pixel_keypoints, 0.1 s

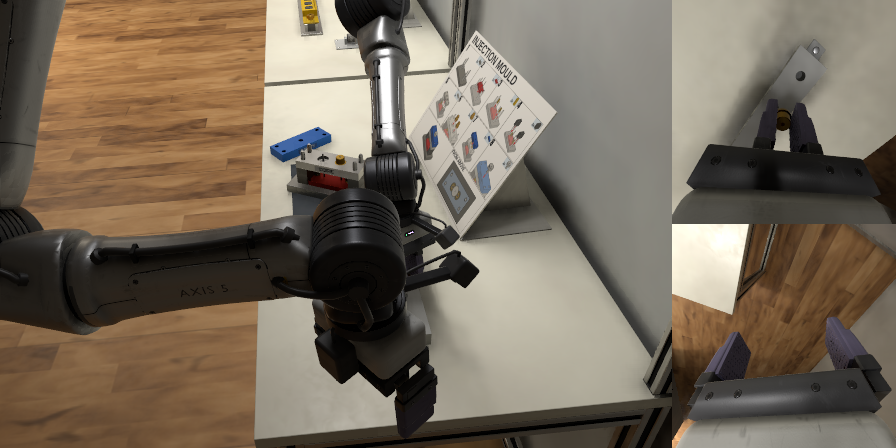R 39 152 557, 13 76 63, 63 43 -65, 94. L 118 86 951, 19 90 38, -85 35 -39, 19. Base. Camera 738, -4 -79 -61

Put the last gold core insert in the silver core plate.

R526606502 L546440526553542530563533523 B500500500
